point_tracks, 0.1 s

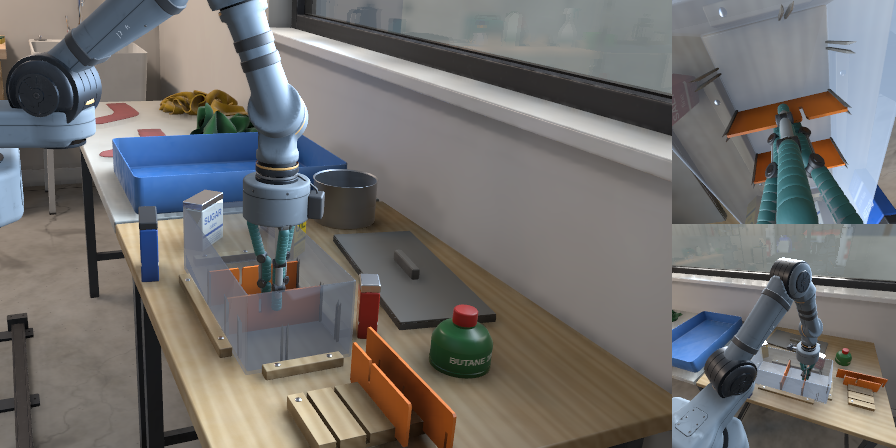R -98 119 1138, -5 94 34, -59 25 -77, 8. Base. Camera 554, 5 -94 -34
0: (274.7, 226.9, 1.097)
1: (278.8, 295.3, 1.149)
2: (267.1, 301.1, 1.127)
base: (0.000, 0.000, 0.000)

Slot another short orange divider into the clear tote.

0: (274.9, 226.9, 1.097)
1: (284.0, 292.7, 1.158)
2: (261.9, 303.8, 1.118)
